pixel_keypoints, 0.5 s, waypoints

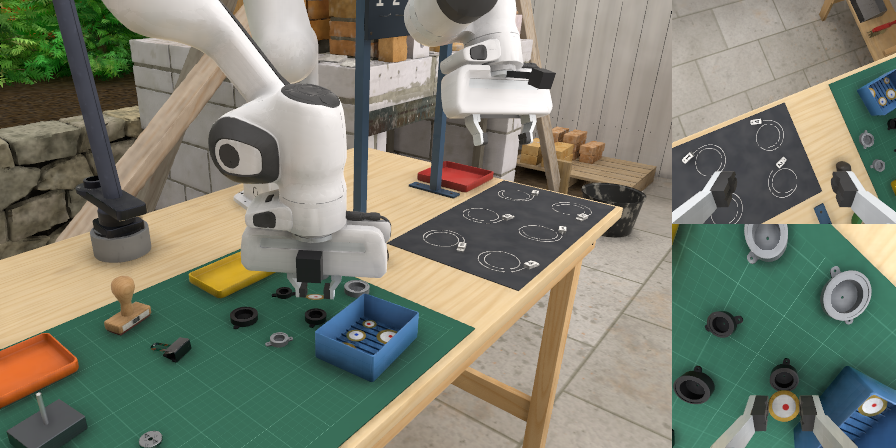R -29 93 794, 1 89 46, 99 5 -10, 26. L 270 -140 895, 11 99 -4, -90 8 -43, 80. Camera 453, 0 -92 -40

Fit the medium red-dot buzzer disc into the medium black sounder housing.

R477491504467601503491604505 L656261500
